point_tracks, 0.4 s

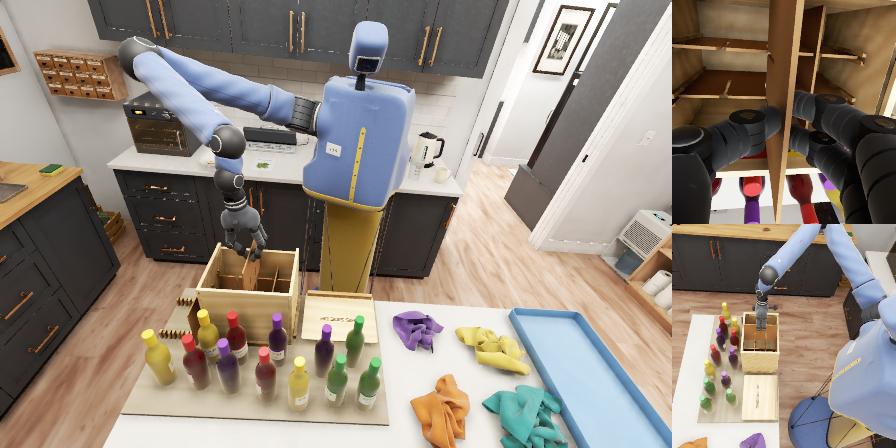R -272 94 972, 6 81 58, 100 -5 -2, 0, tips 0 -12 176, 15 10 177, -15 9 177. Base. Camera 1016, 9 -80 -59
0: (240.7, 221.7, 0.903)
1: (246.4, 252.6, 0.973)
2: (252.6, 252.3, 0.972)
3: (0.000, -0.012, 0.176)
4: (0.015, 0.010, 0.177)
5: (-0.015, 0.009, 0.177)
base: (0.000, 0.000, 0.000)

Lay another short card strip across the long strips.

0: (242.6, 239.8, 0.945)
1: (248.0, 268.4, 1.014)
2: (253.9, 268.1, 1.013)
3: (0.000, 0.000, 0.170)
4: (0.015, 0.003, 0.174)
5: (-0.015, 0.003, 0.175)
